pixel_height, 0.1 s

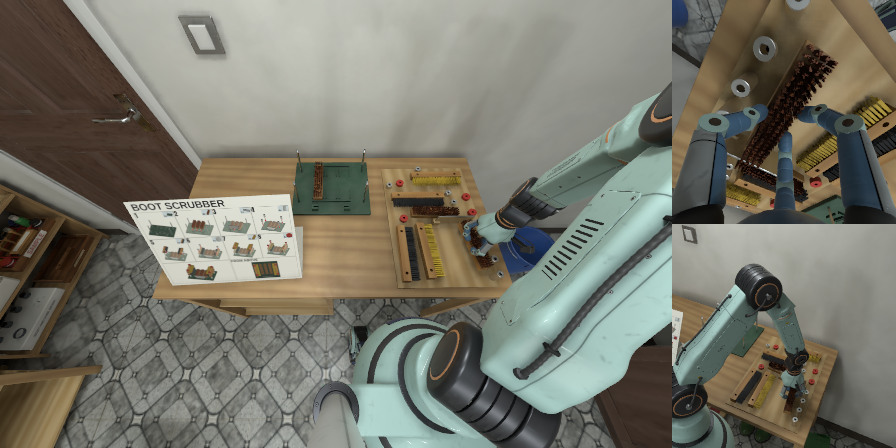R 450 667 287, 1 100 1, -99 1 -16, 35, tips 0 -29 147, 22 13 146, -18 12 147. Base. Head 0 62. Camera 741, 0 88 47, 100 0 0

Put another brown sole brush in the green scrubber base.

R477235109500500500485t500507498i500496500m502493499 B500500500
